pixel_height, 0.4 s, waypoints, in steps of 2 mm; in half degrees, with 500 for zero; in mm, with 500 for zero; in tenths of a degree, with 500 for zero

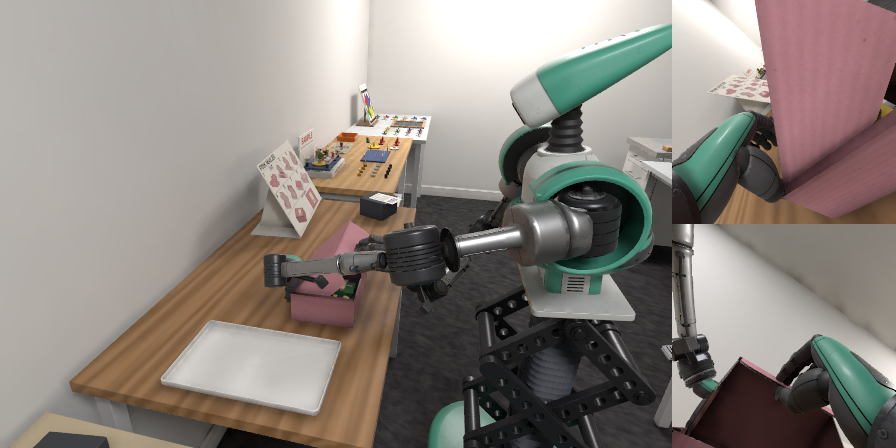R 64 490 933, -99 -1 11, 1 -100 -1, 4, tips 14 35 124, 17 54 125, 4 55 124, -13 54 123, -26 55 109. L -109 600 950, -9 92 37, -21 35 -91, 56, tips 15 -12 124, 21 -83 125, 4 -83 125, -12 -83 121, -27 -85 109. Base. Camera 1437, 0 40 92, 100 -1 0

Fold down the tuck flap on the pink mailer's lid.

R356260464498503486517t501494500i501511499m500509500r501509499l500508501 L292286419500500500501t501500500i501499500m500500500r500501500l499500500 B500500500
